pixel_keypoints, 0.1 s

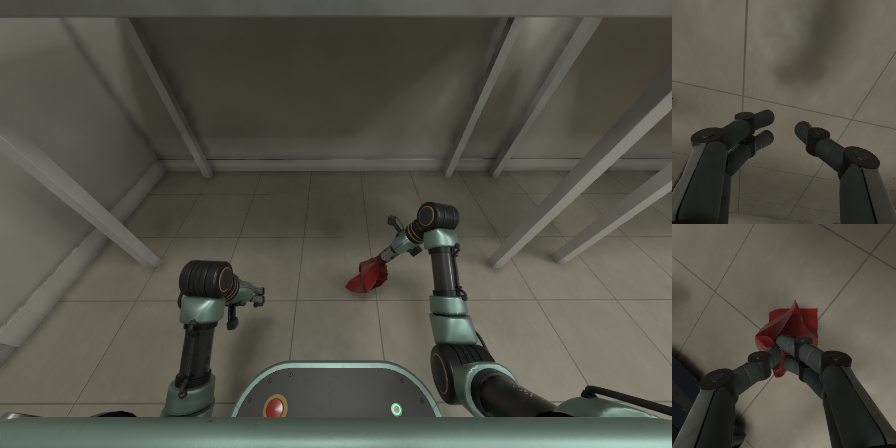R 154 106 713, -37 52 77, 74 -34 58, 0, tips 0 -10 144, 12 1 147, -12 4 146. L -247 220 636, 0 49 87, -98 15 -8, 20, tips 0 19 146, 12 -18 146, -12 -18 146. Base. Head 0 49. Camera 819, 0 -66 -75

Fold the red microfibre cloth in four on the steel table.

R574520453546548458549543460t500518491i500484491m500485493 L396600500406616500420612500t500500500i500500500m500500500 B500500500
